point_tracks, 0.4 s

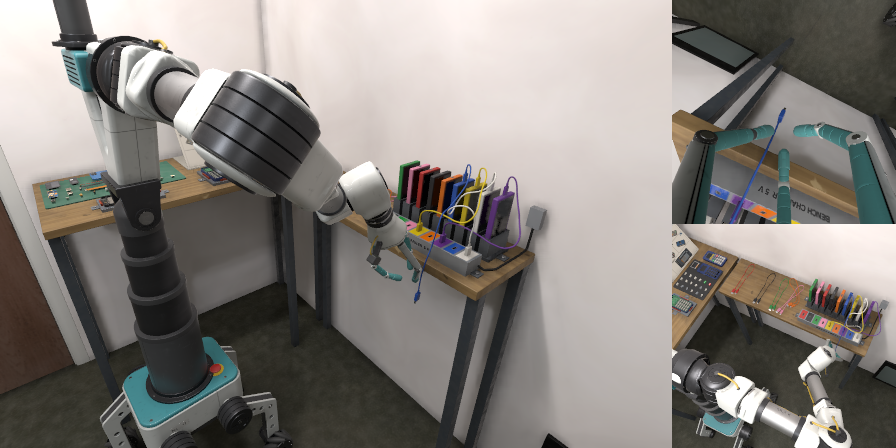R 170 119 902, 40 65 65, -56 -39 73, 30, tips 0 -22 200, 18 11 199, -19 11 199. Base. Camera 1358, 0 -88 -47
0: (391.3, 241.8, 0.824)
1: (414.0, 278.0, 0.884)
2: (399.3, 268.0, 0.920)
3: (0.000, -0.022, 0.200)
4: (0.018, 0.011, 0.199)
5: (-0.019, 0.011, 0.199)
base: (0.000, 0.000, 0.000)

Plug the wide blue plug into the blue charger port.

0: (396.0, 254.2, 0.825)
1: (421.4, 281.3, 0.896)
2: (401.5, 280.0, 0.921)
5: (-0.019, 0.010, 0.199)
